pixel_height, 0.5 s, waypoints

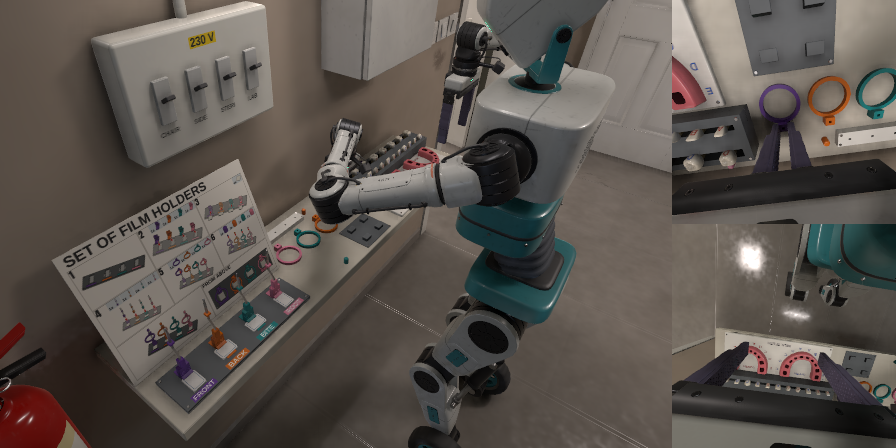R 347 573 1148, 0 100 0, -59 0 -81, 128. L -4 777 1064, -17 98 13, -60 0 -80, 15. Base. Camera 795, 1 63 78, 100 -2 0

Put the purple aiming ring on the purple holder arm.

R452129222 L325199045500500500485 B500500500
